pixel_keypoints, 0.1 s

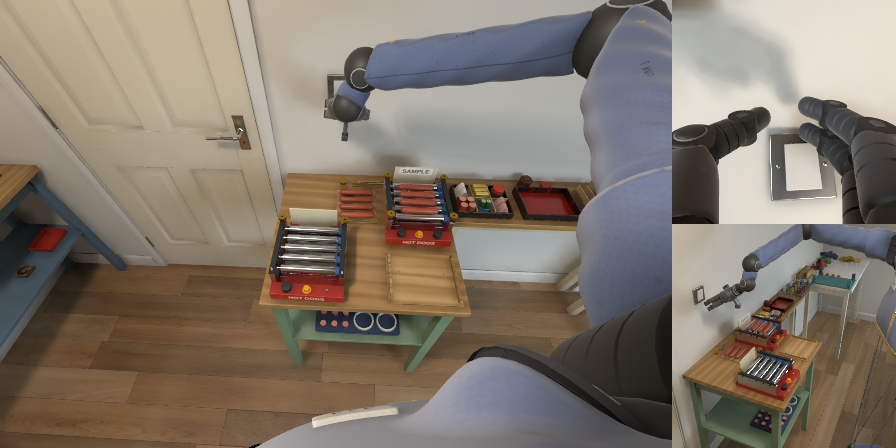R 33 -361 993, 2 -28 96, -99 -13 -2, 29, tips 0 -26 176, 15 24 178, -15 27 179. Base. Head -19 51. Camera 870, 0 -63 -78

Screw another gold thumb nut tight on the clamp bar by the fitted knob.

R513336510514347513503345511t500500500i500500499m500497499 B500500500
